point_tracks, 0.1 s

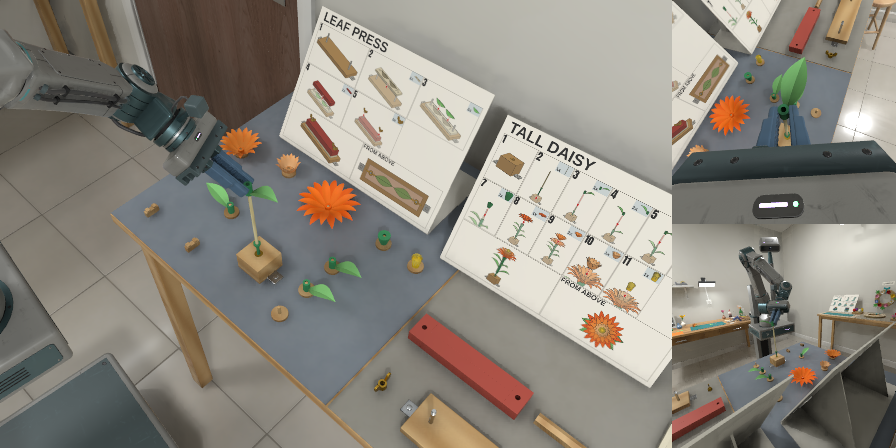R -152 -65 1029, 71 58 40, -28 75 -60, 12. Camera 1793, 0 -63 -78
0: (182.4, 136.4, 0.981)
1: (245.2, 176.4, 1.039)
2: (237.8, 190.5, 1.019)

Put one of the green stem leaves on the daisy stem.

0: (185.6, 150.7, 1.007)
1: (246.1, 190.2, 1.062)
2: (240.2, 201.8, 1.046)
